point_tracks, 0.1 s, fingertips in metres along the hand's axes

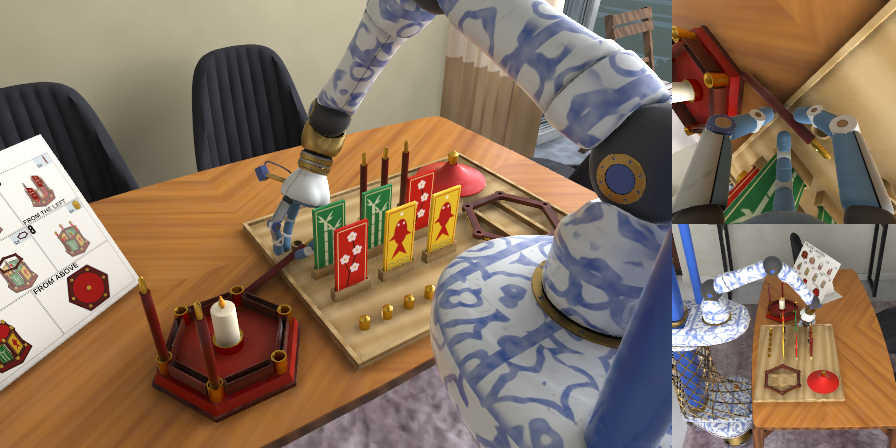R -87 44 955, -30 93 18, 65 6 76, 28, tips 0 -22 147, 19 11 146, -19 11 147. Base. Camera 1366, -1 -82 -57
0: (307.0, 184.9, 0.933)
1: (278.3, 246.5, 0.937)
2: (296.9, 247.3, 0.973)
3 thumb: (0.000, -0.022, 0.147)
4 index: (0.019, 0.011, 0.146)
5 middle: (-0.019, 0.011, 0.147)
base: (0.000, 0.000, 0.000)

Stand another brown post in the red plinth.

0: (304.9, 192.9, 0.935)
1: (276.1, 254.3, 0.940)
2: (294.9, 254.8, 0.975)
4 index: (0.019, 0.011, 0.147)
